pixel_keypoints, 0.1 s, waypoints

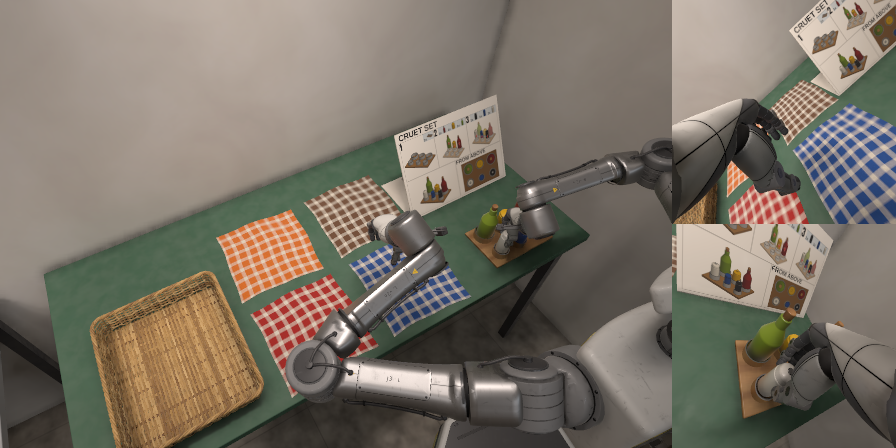R 516 39 1334, 1 63 78, 18 -77 62, 30, tips 15 27 134, 25 73 136, 6 74 136, -11 67 132. L 139 61 1159, 2 63 78, 34 73 -60, 69, tips 12 -8 134, 25 -93 136, 6 -93 135, -11 -95 132. Base. Camera 1165, -1 -63 -78

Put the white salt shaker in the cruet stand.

R680482505668528508667513501t501521494i499488497m500490497 L555490500559555498545513502t500500500i500500500m500500500r500500500 B500500500
